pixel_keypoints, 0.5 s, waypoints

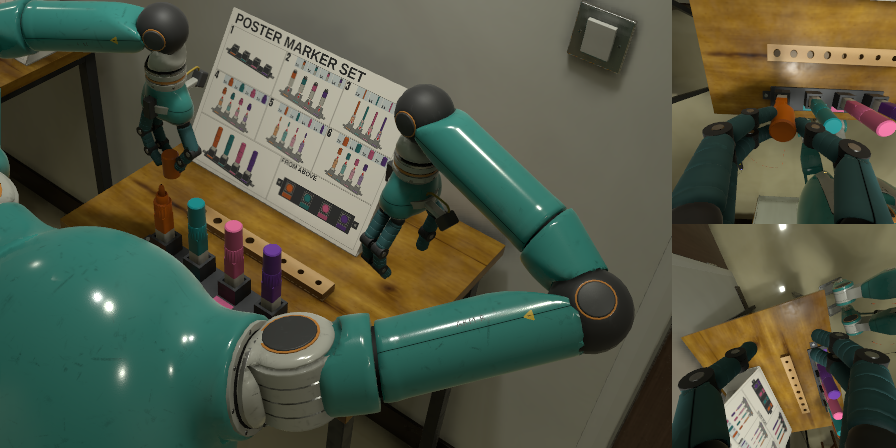R 91 39 1206, -6 73 68, -79 38 -48, 59, tips 0 -39 145, 12 38 147, -12 37 146. L -260 -103 1376, -8 72 69, 78 47 -41, 18, tips 0 19 144, 12 -15 146, -12 -17 146. Base. Camera 1069, 7 -73 -67

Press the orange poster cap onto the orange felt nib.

R575443500587523501542559499t500500500i500501500m500500500 L322317496330415497319405493t500484494i500512496m500514495 B500500500
